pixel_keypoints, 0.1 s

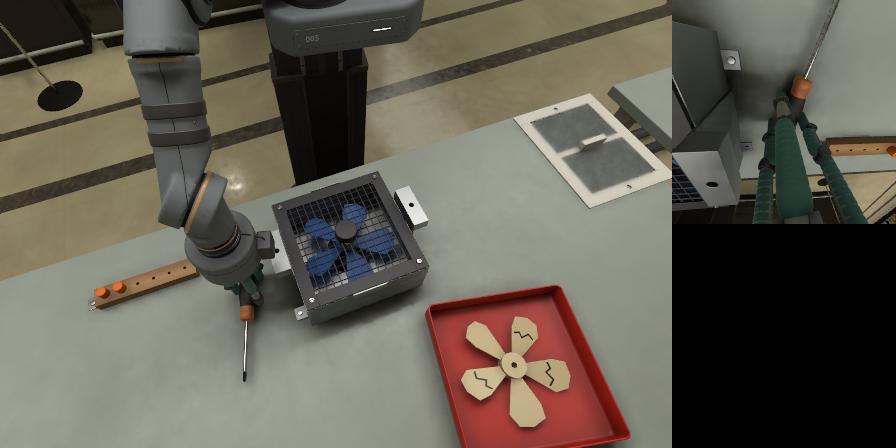R -159 119 713, 4 50 87, -42 80 -44, 40. Base. Camera 687, -4 -50 -86

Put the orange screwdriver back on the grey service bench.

R398553499426565507402623492
